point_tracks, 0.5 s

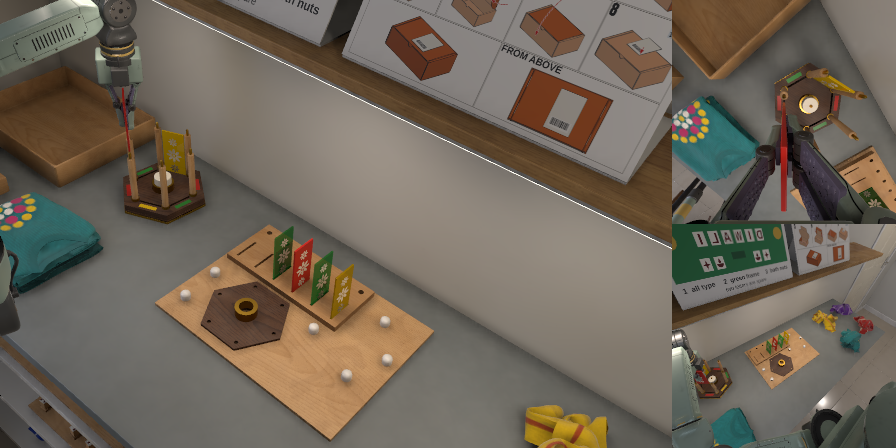R -434 -220 1424, -10 75 65, 96 -9 25, 3. Base. Camera 1025, 9 -75 -66
0: (118.5, 64.3, 1.346)
1: (119.2, 117.0, 1.421)
2: (130.7, 116.4, 1.427)
base: (0.000, 0.000, 0.000)

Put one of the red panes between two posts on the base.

0: (120.5, 76.7, 1.363)
1: (121.7, 128.0, 1.439)
2: (131.7, 127.4, 1.444)
